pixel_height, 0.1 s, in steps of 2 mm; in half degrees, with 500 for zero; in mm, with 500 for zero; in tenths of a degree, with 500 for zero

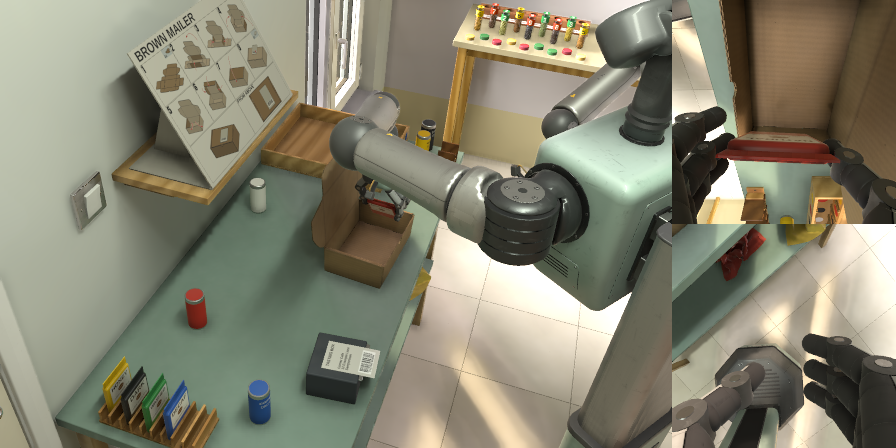R 491 1049 1302, -16 97 20, 82 1 57, 31, tips 0 -25 145, 23 24 147, 0 24 147, -23 23 147. L 158 1056 1384, 8 98 18, -91 0 42, 70, tips 0 40 147, 23 -54 147, 0 -48 148, -23 -55 147. Base. Camera 2023, 3 63 77, 100 -4 0

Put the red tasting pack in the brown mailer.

R516225487500500500501t500500499i500500500m500500500r500500500 L379203474501499500485t500495500i500500500m500506500r500500500 B500500500
